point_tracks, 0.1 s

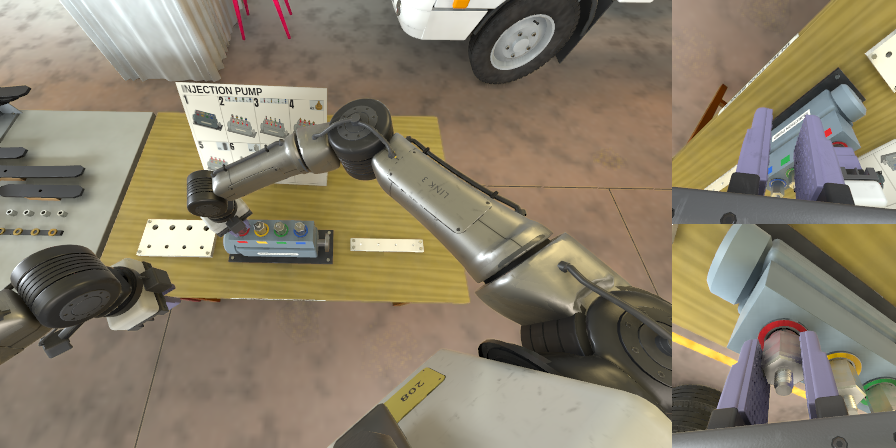R -261 4 653, -1 37 93, 73 -63 26, 26. L -318 138 452, 0 38 93, -56 -77 31, 20. Base. Camera 790, 0 -38 -93
0: (218.0, 204.9, 0.542)
1: (230.3, 230.1, 0.648)
2: (244.6, 219.4, 0.659)
10: (107.5, 289.2, 0.341)
11: (159.7, 288.0, 0.458)
12: (167.0, 306.7, 0.446)
base: (0.000, 0.000, 0.000)

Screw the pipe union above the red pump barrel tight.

0: (218.0, 204.6, 0.542)
1: (233.8, 225.5, 0.652)
2: (241.3, 223.8, 0.654)
